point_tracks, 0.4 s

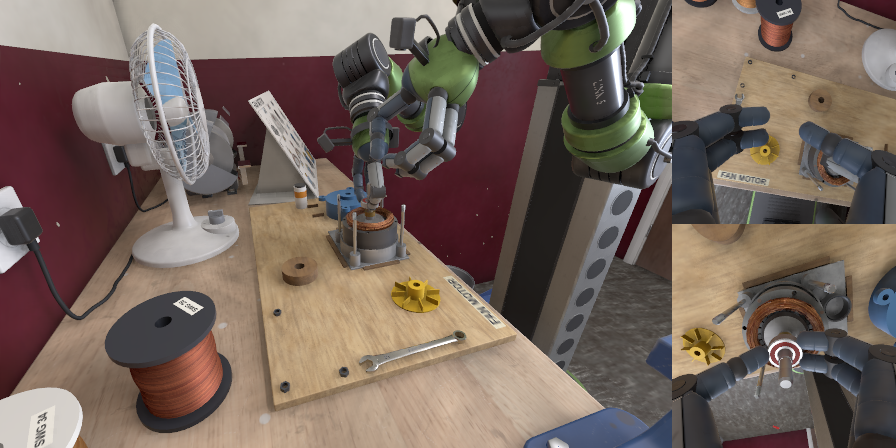R 59 -33 560, 3 90 44, -11 -43 89, 24, tips 0 -22 129, 12 19 130, -12 21 131. L 55 -69 372, -52 83 22, -42 -47 78, 26, tips 0 22 129, 12 -21 131, -12 -21 131. Base. Camera 322, -3 -90 -44
0: (369.1, 135.8, 0.507)
1: (370.9, 209.5, 0.540)
2: (365.7, 199.9, 0.580)
3: (0.000, -0.022, 0.129)
4: (0.012, 0.019, 0.130)
5: (-0.012, 0.021, 0.131)
10: (441.7, 70.1, 0.346)
11: (371.6, 158.8, 0.389)
12: (392.3, 171.4, 0.354)
13: (0.000, 0.022, 0.129)
14: (0.012, -0.021, 0.131)
15: (-0.012, -0.021, 0.131)
base: (0.000, 0.000, 0.000)

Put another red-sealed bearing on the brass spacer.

0: (368.9, 143.0, 0.512)
1: (369.8, 213.8, 0.552)
2: (366.3, 207.2, 0.578)
3: (0.000, -0.018, 0.128)
4: (0.012, 0.017, 0.129)
5: (-0.012, 0.017, 0.129)
10: (441.9, 70.1, 0.345)
11: (371.7, 158.8, 0.389)
12: (392.4, 171.4, 0.354)
